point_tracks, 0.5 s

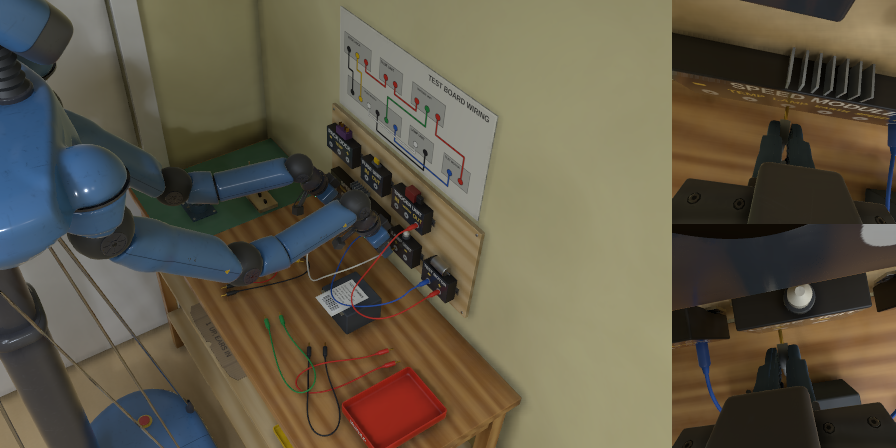R 127 68 1837, 37 50 78, 54 57 -62, 10. L 11 -54 1969, 48 40 78, 54 57 -62, 10. Base. Camera 1437, 0 -73 -68
0: (368.4, 226.1, 1.743)
1: (380.2, 245.5, 1.847)
2: (386.9, 252.5, 1.828)
10: (317.8, 184.9, 1.875)
11: (341.9, 206.8, 1.960)
12: (336.0, 200.8, 1.979)
base: (0.000, 0.000, 0.000)

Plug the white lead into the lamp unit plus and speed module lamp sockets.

0: (371.1, 225.4, 1.745)
1: (383.8, 245.6, 1.846)
2: (388.3, 250.3, 1.833)
10: (320.6, 183.6, 1.879)
11: (343.5, 204.5, 1.967)
12: (339.7, 200.6, 1.979)
